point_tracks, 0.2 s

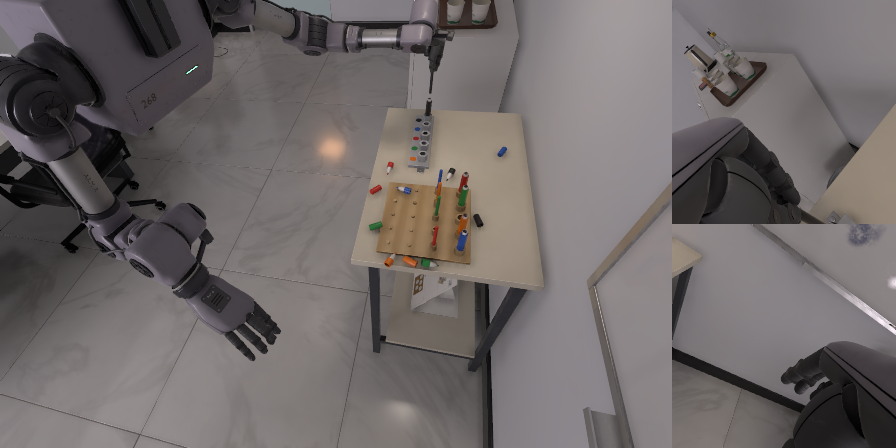R -171 191 699, 10 63 77, 88 31 -36, 96, tips 15 -12 123, 26 105 124, 5 106 125, -16 106 122, -40 102 103. L 325 -520 1198, 9 64 76, -49 69 -53, 0, tips 15 -39 124, 21 -51 124, 5 -55 125, -12 -43 55, -28 -40 50. Base. Camera 849, -10 -63 -77
0: (226.9, 291.0, 0.607)
1: (224.3, 309.4, 0.720)
2: (271.5, 333.6, 0.678)
3: (0.015, -0.012, 0.123)
4: (0.026, 0.105, 0.124)
5: (0.005, 0.106, 0.125)
6: (-0.016, 0.106, 0.122)
7: (-0.040, 0.102, 0.103)
10: (437.2, 28.9, 1.107)
11: (431.6, 68.3, 1.193)
12: (433.7, 65.5, 1.203)
13: (0.015, -0.039, 0.124)
14: (0.021, -0.051, 0.124)
15: (0.005, -0.055, 0.125)
16: (-0.012, -0.043, 0.055)
17: (-0.028, -0.040, 0.050)
base: (0.000, 0.000, 0.000)

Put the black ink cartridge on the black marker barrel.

0: (226.7, 291.1, 0.607)
1: (224.1, 309.5, 0.720)
2: (271.3, 333.7, 0.678)
10: (436.5, 32.9, 1.119)
11: (431.2, 71.4, 1.205)
12: (433.2, 68.5, 1.216)
13: (0.015, -0.051, 0.120)
14: (0.021, -0.046, 0.122)
15: (0.005, -0.047, 0.121)
17: (-0.027, -0.040, 0.051)
